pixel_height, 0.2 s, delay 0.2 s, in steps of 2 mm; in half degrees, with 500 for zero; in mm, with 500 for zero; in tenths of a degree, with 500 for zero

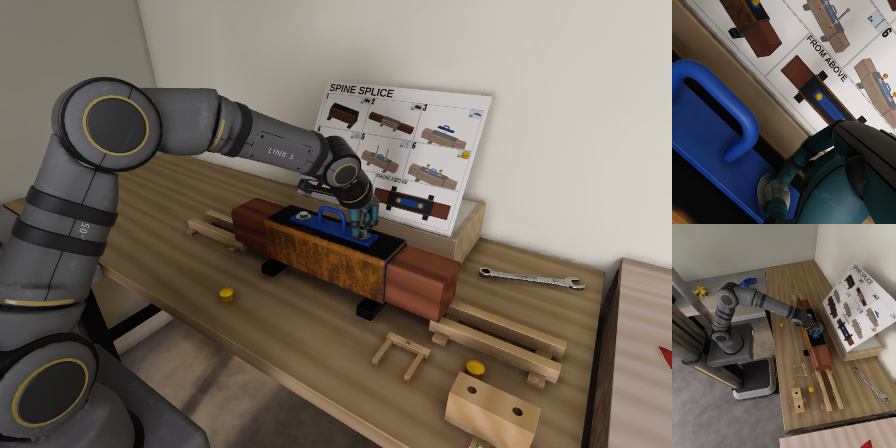R 50 396 669, 0 100 0, 60 0 80, 6, tips 12 25 91, 16 50 92, 6 38 53. Base. Camera 1348, -1 48 88, 100 2 0

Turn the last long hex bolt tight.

R363235476500529500494t505517490i503482487m500500500 B500500500
